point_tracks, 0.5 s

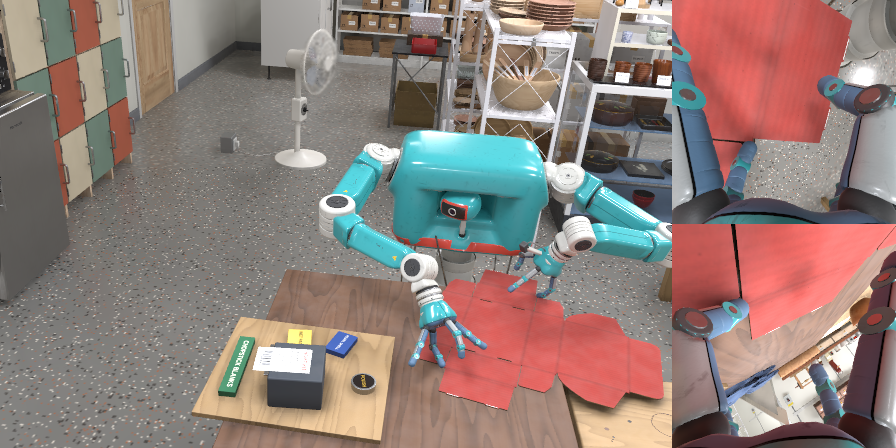R 253 295 1440, 28 90 -32, 31 -41 -86, 77, tips 0 -46 123, 90 0 114, 0 44 123, -95 0 109. L 522 152 1774, -38 59 71, -55 -76 34, 79, tips 0 45 123, 93 0 111, 0 -48 124, -95 0 110. Base. Camera 940, 4 -89 -45
0: (431.9, 305.5, 1.479)
1: (440.2, 361.8, 1.482)
2: (460.3, 351.7, 1.399)
3: (0.000, -0.046, 0.123)
4: (0.090, 0.000, 0.114)
5: (0.000, 0.044, 0.123)
6: (-0.095, 0.000, 0.109)
10: (555.0, 254.4, 1.688)
11: (515.9, 264.9, 1.791)
12: (539.6, 293.7, 1.757)
13: (0.000, 0.045, 0.123)
14: (0.093, 0.000, 0.111)
15: (0.000, -0.048, 0.124)
16: (-0.095, 0.000, 0.110)
base: (0.000, 0.000, 0.000)

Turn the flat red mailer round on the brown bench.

0: (416.3, 281.7, 1.557)
1: (422.9, 332.7, 1.584)
2: (449.8, 325.4, 1.502)
3: (0.000, -0.051, 0.123)
4: (0.094, 0.000, 0.110)
6: (-0.097, 0.000, 0.108)
10: (573.0, 256.6, 1.705)
11: (532.2, 264.8, 1.808)
12: (556.9, 295.6, 1.775)
14: (0.097, 0.000, 0.108)
15: (0.000, -0.053, 0.122)
16: (-0.097, 0.000, 0.108)
